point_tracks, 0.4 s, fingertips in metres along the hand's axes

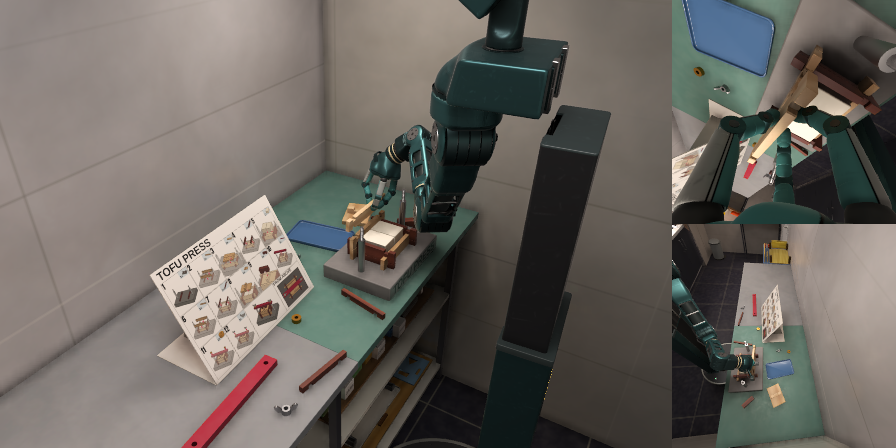R 114 -61 1665, -27 87 41, 79 44 -42, 17, tips 0 -14 153, 15 9 154, -16 9 154. Base. Camera 1001, -1 -85 -53
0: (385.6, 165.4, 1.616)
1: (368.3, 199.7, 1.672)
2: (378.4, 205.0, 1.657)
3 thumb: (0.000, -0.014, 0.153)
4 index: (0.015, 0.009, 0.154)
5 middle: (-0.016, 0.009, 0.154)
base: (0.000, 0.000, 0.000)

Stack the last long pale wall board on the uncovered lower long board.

0: (413.3, 174.2, 1.596)
1: (399.3, 211.4, 1.644)
2: (405.8, 214.0, 1.635)
3 thumb: (0.000, 0.006, 0.142)
4 index: (0.002, 0.001, 0.147)
5 middle: (-0.002, 0.001, 0.146)
